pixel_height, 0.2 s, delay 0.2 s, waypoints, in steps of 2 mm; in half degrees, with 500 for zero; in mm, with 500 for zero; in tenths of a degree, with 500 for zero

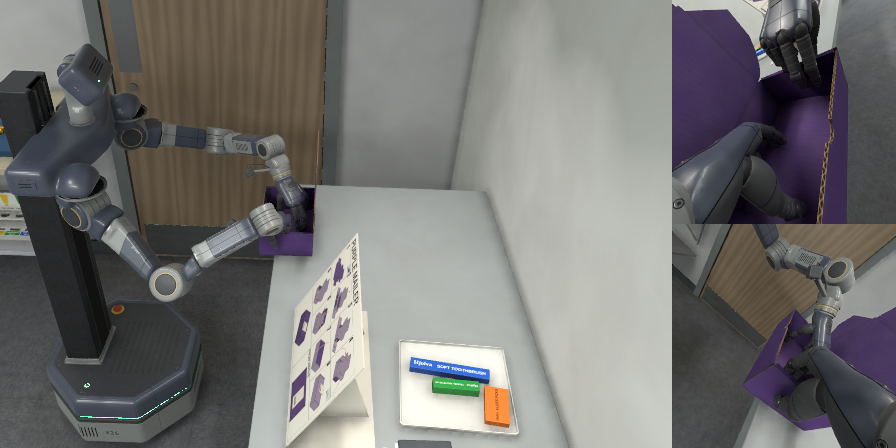R -132 1150 1450, 13 98 16, -2 -16 99, 7, tips 14 36 124, 24 58 125, 7 58 125, -10 44 56, -22 42 51. L -97 1185 1601, 1 100 0, -65 1 76, 86, tips 15 4 124, 23 -96 126, 6 -98 124, -10 -40 65, -21 -39 58. Base. Camera 2001, 2 60 80, 100 -4 0

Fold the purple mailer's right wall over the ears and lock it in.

R275239429501500502507t500497500i500503500m500504500r500499500l501499501 L289223401501500502496t501497501i500500500m500502501r500499499l500500500 B500500500
